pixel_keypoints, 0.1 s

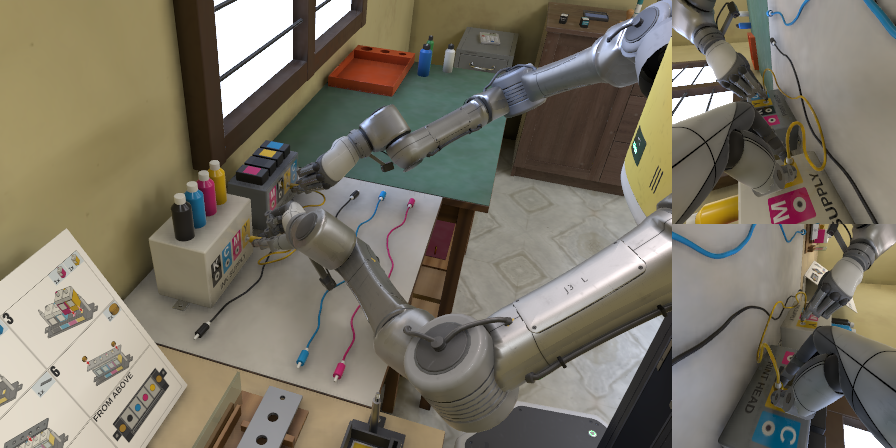R -82 -85 1259, -80 27 53, -33 53 -78, 0, tips 17 39 134, 18 61 136, 7 49 68, -11 47 60. L -145 29 1095, -82 26 52, -32 55 -78, 0, tips 17 -40 133, 18 -63 135, 7 -48 67, -11 -47 60. Base. Camera 727, 4 -81 -58

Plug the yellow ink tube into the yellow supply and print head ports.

R504415503461438501460443505t506537481i508462478m500500500r500500500 L470497501418526499425516503t505465482i507536480m500500501r500500500 B500500500
